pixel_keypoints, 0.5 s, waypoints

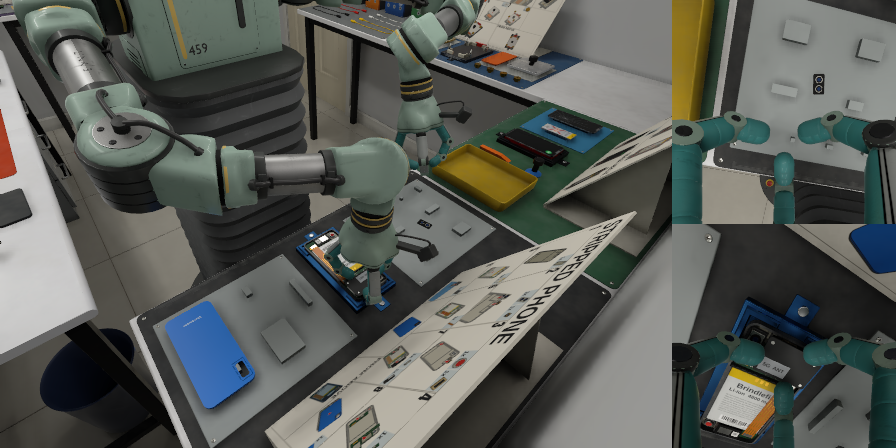R 49 101 609, -1 72 70, -78 43 -45, 37, tips 0 -27 133, 23 13 132, -23 13 132. L 185 -114 733, 21 84 50, -17 53 -83, 27, tips 0 21 133, 19 -11 132, -18 -10 133. Base. Camera 517, 1 -72 -70

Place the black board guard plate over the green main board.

R531515505537576502516597506t500502499i499500500m501500500 L581332500587425496586410504t500500500i500500500m501500500 B500500500
